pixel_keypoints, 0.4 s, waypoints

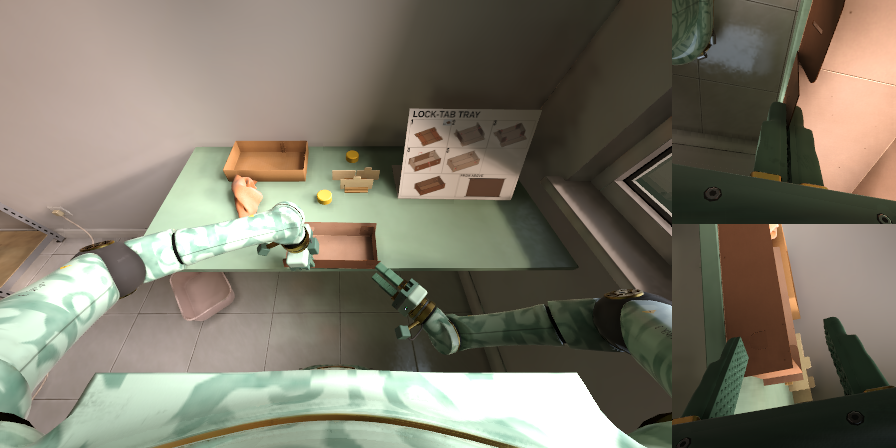R 117 135 611, -69 -58 43, -1 -59 -81, 59. L -74 112 651, 18 55 81, 2 -83 56, 0. Base. Head 0 54. Camera 1393, 0 -58 -81

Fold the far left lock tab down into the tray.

R571604514533567511537548513 L460526500474553495474558503 B500500499
